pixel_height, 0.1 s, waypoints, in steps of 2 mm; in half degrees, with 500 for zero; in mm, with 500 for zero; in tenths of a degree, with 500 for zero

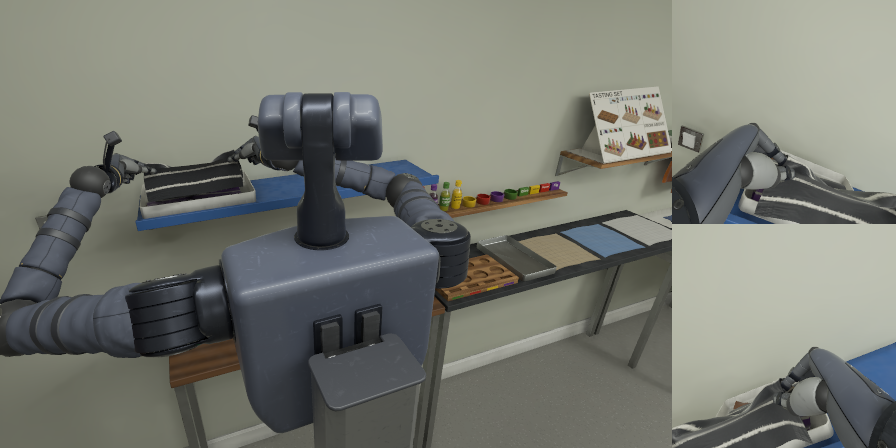R -288 350 1107, -87 43 22, 14 -23 96, 0, tips 15 39 125, 16 52 126, 7 45 63, -10 43 56, -22 42 51. L -492 358 1028, 51 42 75, 74 22 -63, 0, tips 15 -40 126, 17 -53 126, 7 -45 63, -10 -43 56, -22 -42 51. Base. Camera 1816, 0 45 89, 100 1 0

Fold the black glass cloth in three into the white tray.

R233157733501500500501t501512496i502488496m500499501r499500500l500500500 L148170729501500500500t501486496i502512496m500500500r500501501l500500500 B500500500
